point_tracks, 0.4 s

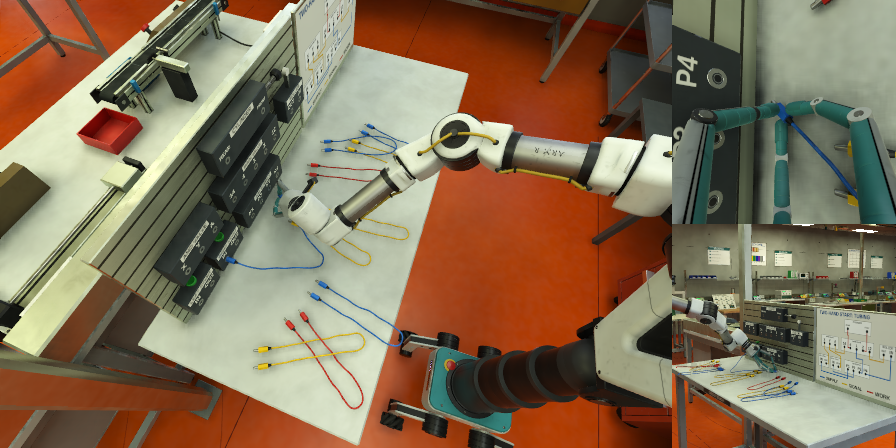R -172 -85 1061, -37 -20 91, 34 88 33, 10, tips 0 -13 200, 11 3 197, -11 3 197. Base. Camera 899, 2 -49 -87
0: (290.1, 201.7, 0.952)
1: (278.9, 192.0, 1.056)
2: (282.7, 200.7, 1.066)
3: (0.000, -0.013, 0.200)
4: (0.011, 0.003, 0.197)
5: (-0.011, 0.003, 0.197)
base: (0.000, 0.000, 0.000)

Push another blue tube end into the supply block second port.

0: (303.4, 201.3, 0.909)
1: (288.4, 193.9, 1.012)
2: (291.3, 199.6, 1.019)
3: (0.000, -0.011, 0.200)
4: (-0.004, 0.001, 0.192)
5: (0.004, 0.001, 0.192)
